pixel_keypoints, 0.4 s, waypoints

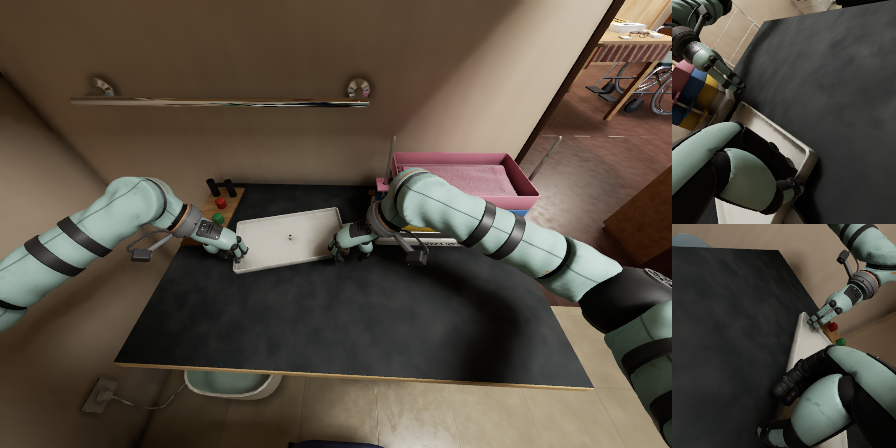R 31 69 510, 2 58 82, -100 -3 5, 26, tips 13 20 105, 17 59 105, 3 58 105. L -223 74 543, 2 57 82, -100 -3 4, 0, tips 15 -34 104, 18 -44 105, 5 -42 104. Base. Head 3 32. Camera 471, -1 -66 -75

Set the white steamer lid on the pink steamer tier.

R516499503t500500500i500500500m500500500 L374506494393551495402552495t503468481i497521488m499510494 B500500500 E500499
